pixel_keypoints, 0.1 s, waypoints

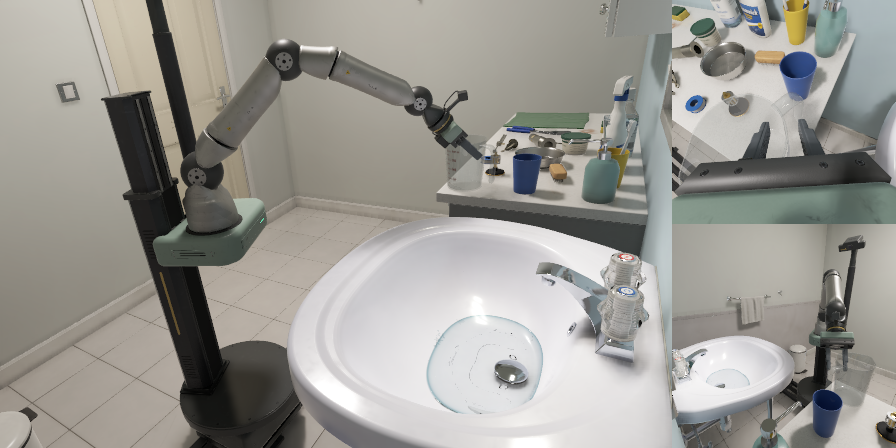R 391 -203 1204, 77 56 31, 1 47 -88, 40. Base. Camera 1319, -10 -91 -40

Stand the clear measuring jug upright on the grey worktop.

R607352501633387503639398497 B500500500
